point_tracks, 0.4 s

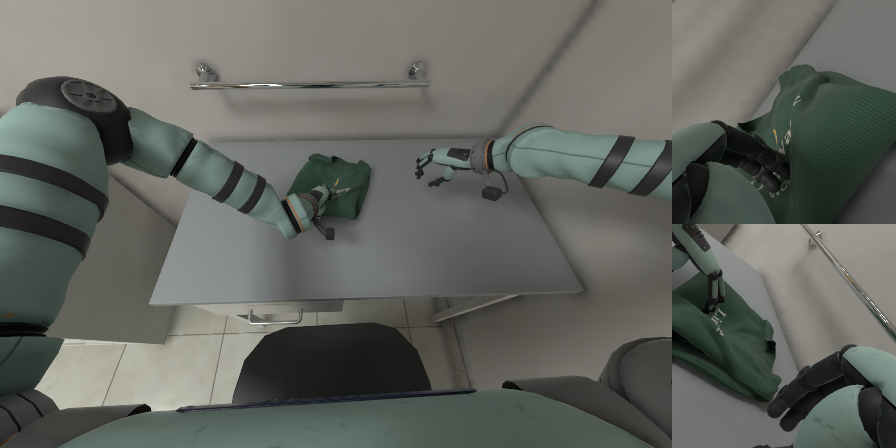R 217 -109 539, -17 38 91, -76 -64 13, 22, tips 13 22 104, 17 56 105, 3 56 105. L -34 -48 631, 7 29 95, -31 92 -26, 50, tips 12 -8 105, 18 -71 106, 3 -71 105. Base. Head -3 52. Camera 731, 1 -51 -86
0: (458.5, 142.4, 0.430)
1: (432.2, 183.1, 0.536)
2: (418.2, 172.4, 0.542)
3: (0.013, 0.022, 0.104)
4: (0.017, 0.056, 0.105)
5: (0.003, 0.056, 0.105)
10: (316.7, 187.1, 0.516)
11: (318.8, 217.5, 0.621)
12: (326.8, 195.1, 0.640)
13: (0.012, -0.008, 0.105)
14: (0.018, -0.071, 0.106)
15: (0.003, -0.071, 0.105)
base: (0.000, 0.000, 0.000)
head: (-0.052, 0.900)

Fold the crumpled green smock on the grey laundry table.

0: (458.3, 142.4, 0.430)
1: (432.1, 183.1, 0.537)
2: (418.0, 172.4, 0.542)
10: (316.7, 186.9, 0.519)
11: (319.3, 215.6, 0.625)
12: (326.2, 196.4, 0.641)
13: (0.013, -0.013, 0.105)
14: (0.018, -0.067, 0.106)
15: (0.003, -0.066, 0.105)
